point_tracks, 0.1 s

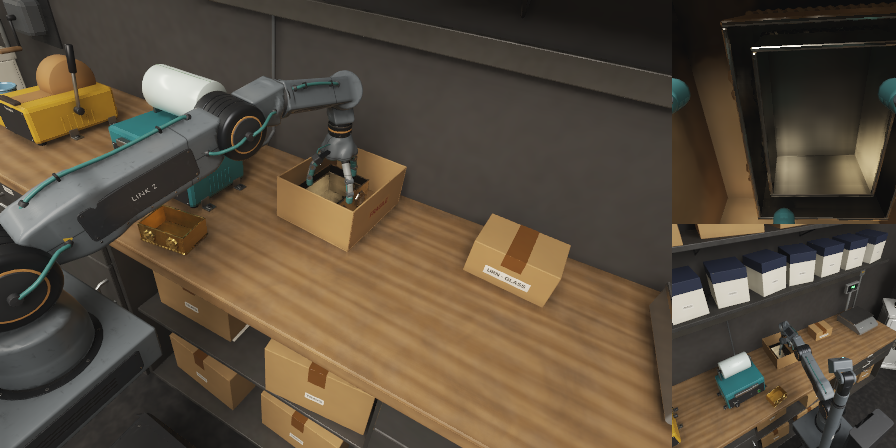R 4 -110 1054, -3 77 63, -40 -59 70, 133, tips 0 -75 147, 65 37 147, -64 37 147. Camera 1557, 10 -78 -61
0: (338.3, 142.5, 0.978)
1: (348.5, 197.9, 1.000)
2: (325.9, 168.5, 1.108)
3: (0.000, -0.075, 0.147)
4: (0.065, 0.037, 0.147)
5: (-0.064, 0.037, 0.147)

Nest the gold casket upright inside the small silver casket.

0: (335.1, 126.6, 0.945)
1: (343.4, 182.6, 0.973)
2: (325.2, 156.5, 1.069)
3: (0.000, -0.066, 0.146)
4: (0.056, 0.032, 0.146)
5: (-0.054, 0.031, 0.146)
